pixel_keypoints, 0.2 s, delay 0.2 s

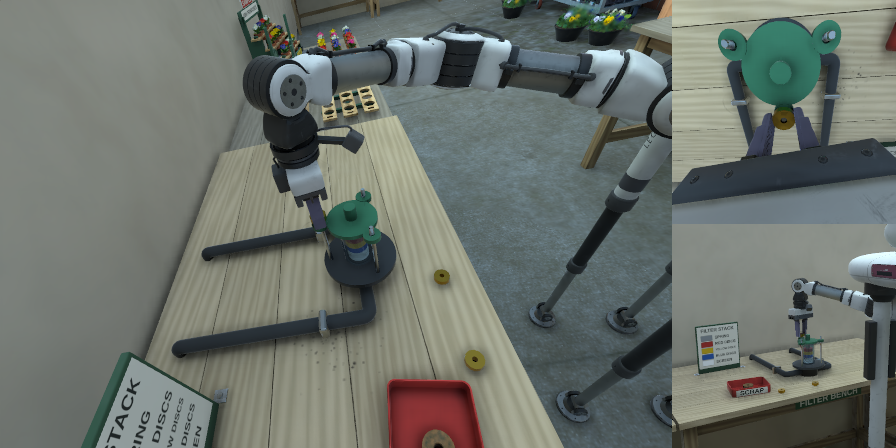R -33 -16 529, 18 69 70, 23 66 -71, 28. Base. Camera 534, -19 -69 -70

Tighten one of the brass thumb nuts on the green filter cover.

R462399501482480480479491520 B500500500
